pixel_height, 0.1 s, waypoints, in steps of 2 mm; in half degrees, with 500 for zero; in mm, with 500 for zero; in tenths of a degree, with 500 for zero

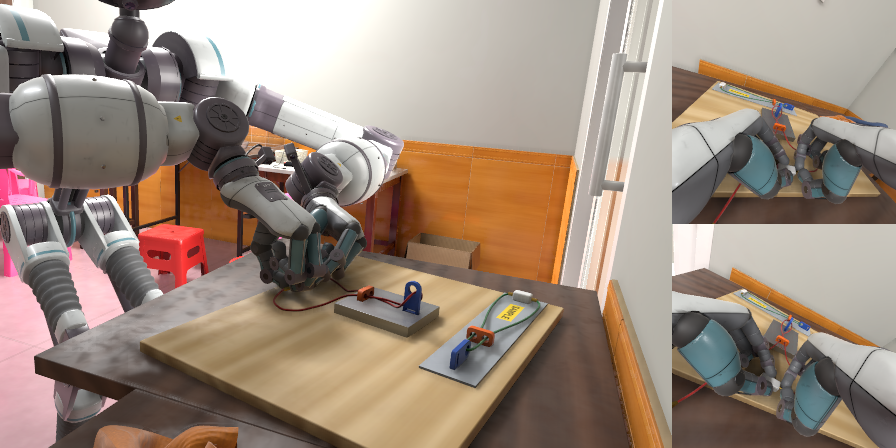R -49 280 727, 10 100 -3, 76 -9 -64, 0, tips 23 48 133, 28 66 135, 9 56 79. L -26 267 765, -41 55 -73, -87 0 49, 0, tips 21 -45 152, 25 -72 154, 9 -56 78. Base. Camera 1078, 1 24 97, 100 -6 0

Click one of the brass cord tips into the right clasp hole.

R289290399500500500501t502505497i501494496m500500500 L306275405500501500500t506465483i507537481m500500500
